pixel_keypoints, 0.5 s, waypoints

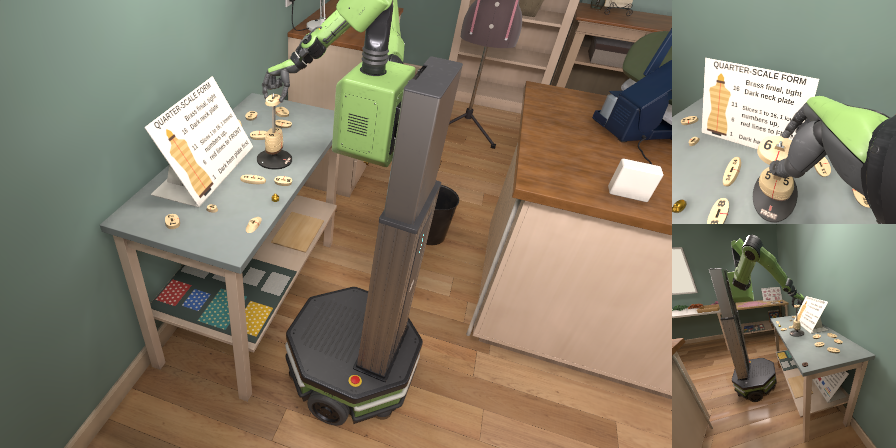R -220 -447 1730, -22 95 22, -95 -26 20, 27, tips 15 17 125, 15 73 125, 6 45 63, -10 43 56. Base. Camera 1811, 6 -77 -64

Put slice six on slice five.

R444286526442338527434335525t500512498i501489498m500500500r500500500
